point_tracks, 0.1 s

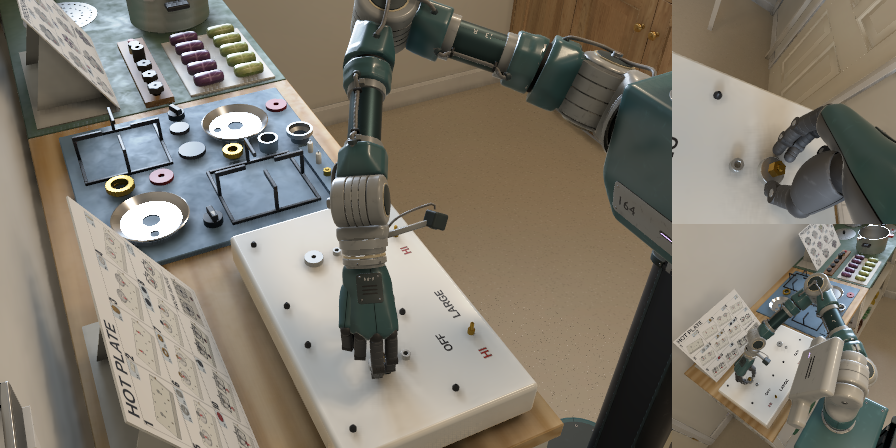R 62 184 1026, 3 76 65, 8 65 -76, 28, tips 15 25 124, 23 68 126, 6 68 125, -10 41 65, -21 39 59. Base. Camera 1767, -2 -76 -65
0: (379.9, 294.1, 0.948)
1: (376.5, 340.2, 1.044)
2: (380.8, 366.7, 1.008)
3: (0.015, 0.025, 0.124)
4: (0.023, 0.068, 0.126)
5: (0.006, 0.068, 0.125)
6: (-0.010, 0.041, 0.065)
7: (-0.021, 0.039, 0.059)
base: (0.000, 0.000, 0.000)

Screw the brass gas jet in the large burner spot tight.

0: (380.7, 295.1, 0.947)
1: (373.6, 341.7, 1.043)
2: (385.2, 367.0, 1.008)
